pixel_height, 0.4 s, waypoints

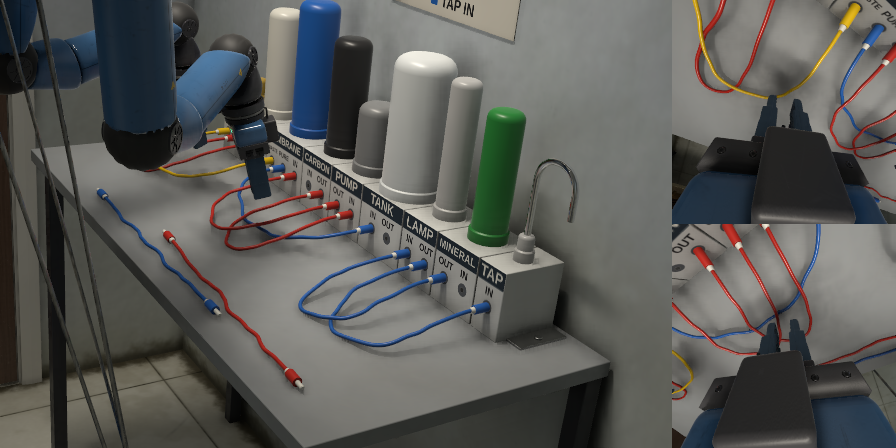R -73 587 1553, 25 97 6, 22 1 -98, 18. L -213 587 1782, 14 98 17, 77 1 -64, 22. Base. Camera 684, 3 38 92, 100 -9 0

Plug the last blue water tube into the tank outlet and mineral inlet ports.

R247204095499549500500 L167141095501453500500 B500500500
